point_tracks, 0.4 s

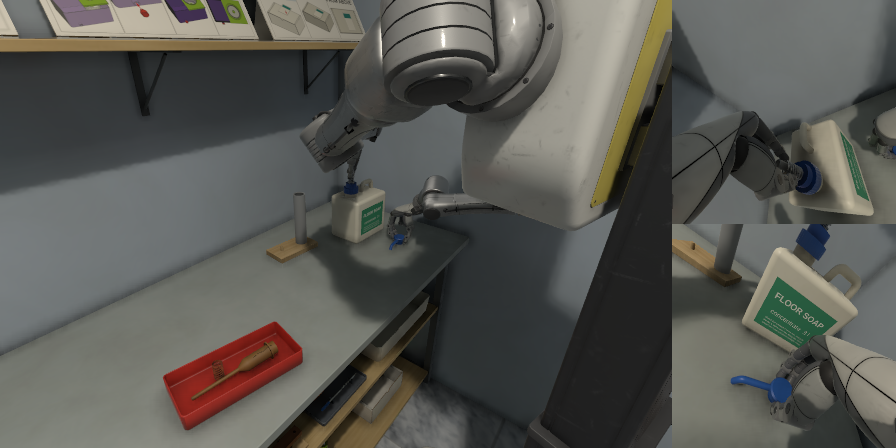R 225 45 1282, -1 89 45, -64 -35 68, 31, tips 15 27 134, 26 74 135, 6 74 135, -11 43 69. L 53 -174 1232, -10 86 49, -26 45 -85, 10, tips 15 -31 135, 17 -68 136, 7 -47 72, -11 -45 64. Base. Camera 629, 0 -90 -44
0: (401.9, 204.8, 1.228)
1: (404.3, 238.6, 1.265)
2: (393.3, 233.2, 1.300)
3: (0.015, 0.027, 0.134)
4: (0.026, 0.074, 0.135)
5: (0.006, 0.074, 0.135)
6: (-0.011, 0.043, 0.069)
10: (355.4, 137.0, 1.172)
11: (349.8, 173.2, 1.219)
12: (351.7, 170.2, 1.244)
13: (0.015, -0.031, 0.135)
14: (0.017, -0.068, 0.136)
15: (0.007, -0.047, 0.072)
16: (-0.011, -0.045, 0.064)
base: (0.000, 0.000, 0.000)

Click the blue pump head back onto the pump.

0: (402.6, 197.0, 1.216)
1: (403.3, 230.6, 1.258)
2: (395.5, 226.9, 1.282)
3: (0.019, 0.069, 0.115)
4: (0.023, 0.051, 0.127)
5: (0.006, 0.053, 0.126)
6: (-0.011, 0.045, 0.064)
10: (355.2, 122.3, 1.147)
11: (349.1, 160.3, 1.189)
12: (351.8, 156.6, 1.224)
13: (0.014, -0.025, 0.134)
14: (0.016, -0.076, 0.136)
15: (0.007, -0.048, 0.076)
16: (-0.011, -0.044, 0.069)
